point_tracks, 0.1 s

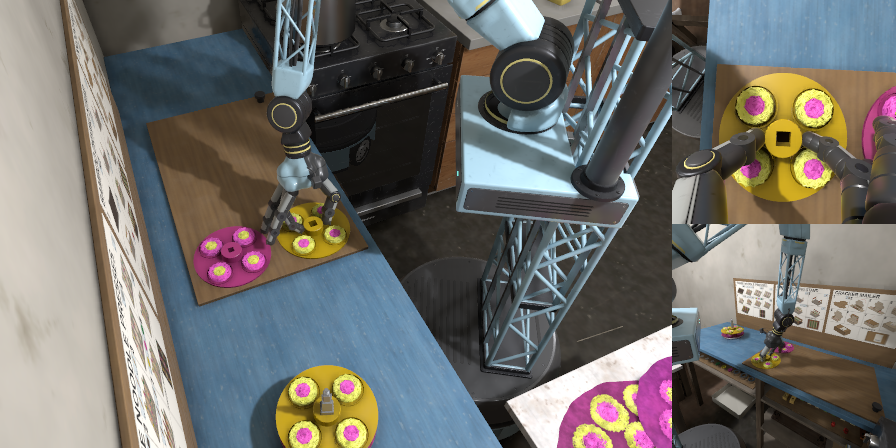R -58 -7 1222, 15 86 49, -92 30 -25, 44, tips 0 -35 176, 30 112 167, 0 32 178, -30 111 168. Base. Camera 947, -1 -66 -75
0: (302.0, 175.0, 1.163)
1: (323.1, 216.2, 1.230)
2: (298.6, 224.0, 1.214)
3: (0.000, -0.035, 0.176)
4: (0.030, 0.112, 0.167)
5: (0.000, 0.032, 0.178)
6: (-0.030, 0.111, 0.168)
base: (0.000, 0.000, 0.000)

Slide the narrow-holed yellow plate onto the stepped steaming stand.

0: (301.7, 174.4, 1.162)
1: (320.0, 216.6, 1.227)
2: (301.1, 222.6, 1.215)
3: (0.000, -0.029, 0.175)
4: (0.030, 0.104, 0.172)
5: (0.000, 0.023, 0.176)
6: (-0.030, 0.103, 0.173)
